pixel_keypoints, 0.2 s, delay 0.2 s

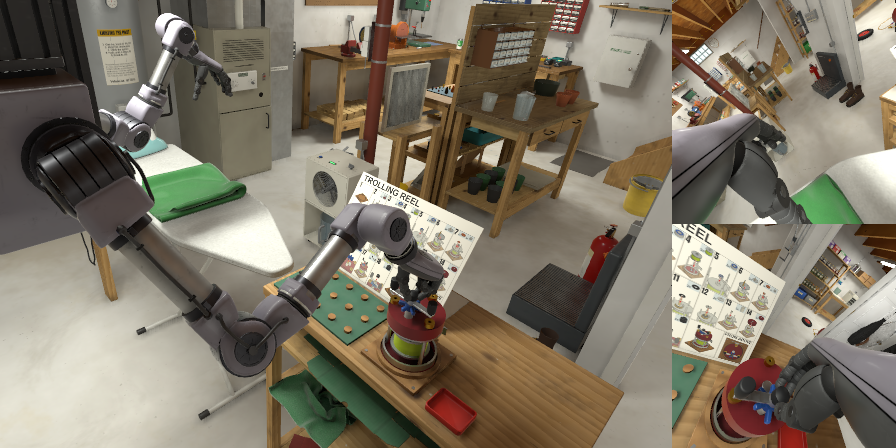R 166 149 949, -7 86 51, 93 -13 35, 14, tips 10 32 123, 22 61 125, 5 61 125, -11 40 59, -27 37 54. L -395 -415 1411, -7 86 51, -73 30 -61, 96, tips 15 12 123, 26 -105 124, 5 -106 125, -16 -106 122, -40 -102 103. Base. Camera 805, 7 -86 -51

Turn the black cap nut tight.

R585532501572602503580600497t504505499i500498499m500498499r500501497l500501497 L374247500t500500500 B500500500
